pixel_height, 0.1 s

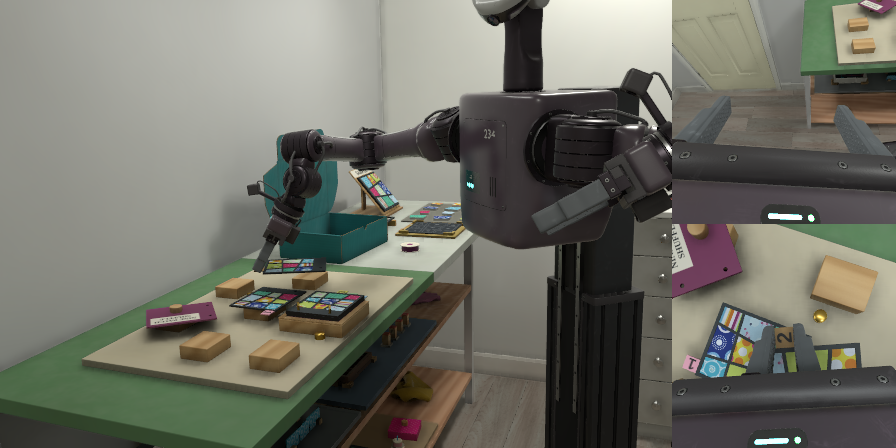R -186 386 1456, -50 86 -1, -1 0 100, 19. L 226 159 728, -85 49 19, 34 23 91, 110. Base. Camera 491, -1 20 98, 100 5 0

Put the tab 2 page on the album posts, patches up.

R262264105500515500481 L549221332500500500500 B500500500
